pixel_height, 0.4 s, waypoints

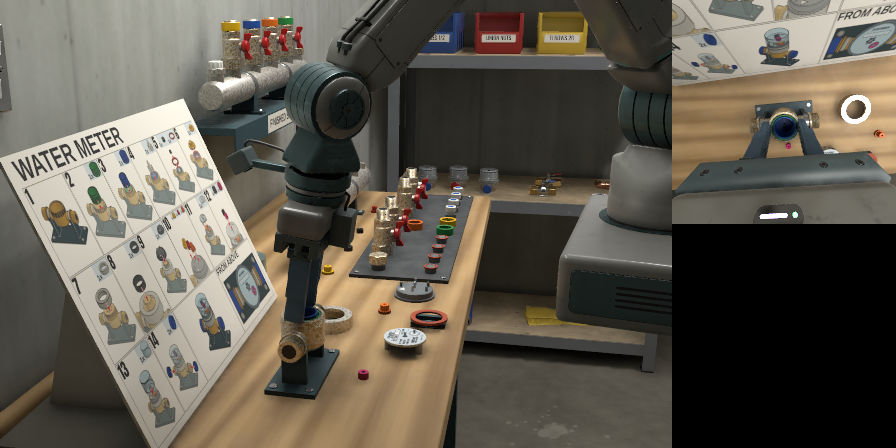R -41 321 822, -14 99 5, 23 -1 97, 39. Camera 401, 0 27 96, 100 1 0

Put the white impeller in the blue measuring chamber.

R308258113501500501478
